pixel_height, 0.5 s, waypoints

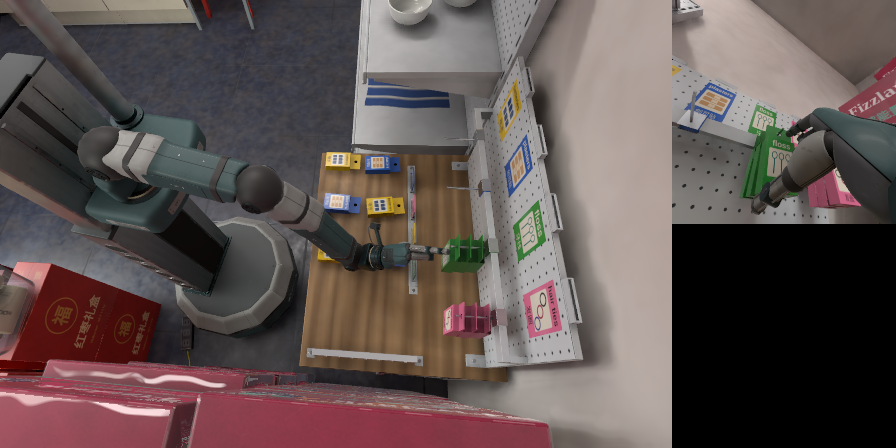R 190 807 283, 100 2 0, 2 -93 -37, 68, tips 15 -10 124, 15 103 124, 6 44 74. Base. Camera 981, -7 91 41, 100 7 0

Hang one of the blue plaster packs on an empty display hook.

R414249157497506534499t500499499i500500500m500500500 B500500500
